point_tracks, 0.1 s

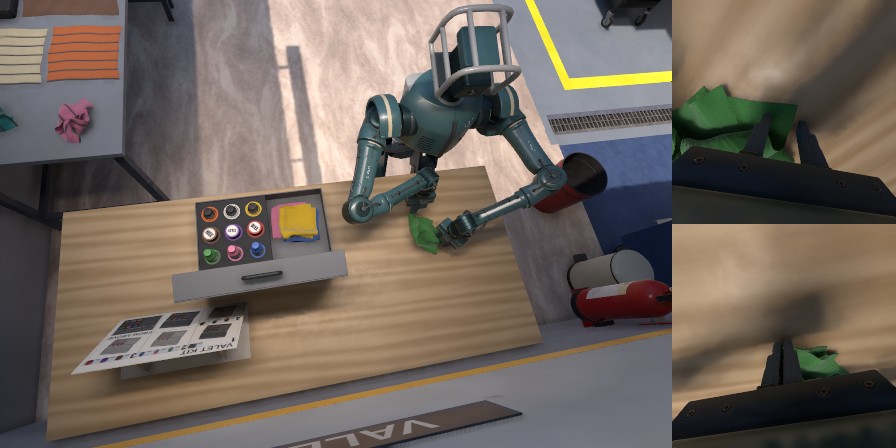R 315 -56 1383, -5 52 85, 98 -15 16, 2. L 426 65 1371, -11 31 94, 62 76 -18, 36. Base. Camera 1287, 10 -31 -94
0: (420.2, 191.7, 1.281)
1: (409.8, 209.7, 1.382)
2: (414.9, 208.9, 1.385)
10: (453.6, 230.5, 1.258)
11: (445.4, 244.5, 1.366)
12: (435.9, 233.9, 1.376)
base: (0.000, 0.000, 0.000)

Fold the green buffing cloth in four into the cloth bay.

0: (420.3, 191.7, 1.281)
1: (409.7, 209.7, 1.382)
2: (415.0, 208.9, 1.385)
10: (453.0, 230.8, 1.263)
11: (445.0, 244.8, 1.371)
12: (435.5, 234.1, 1.381)
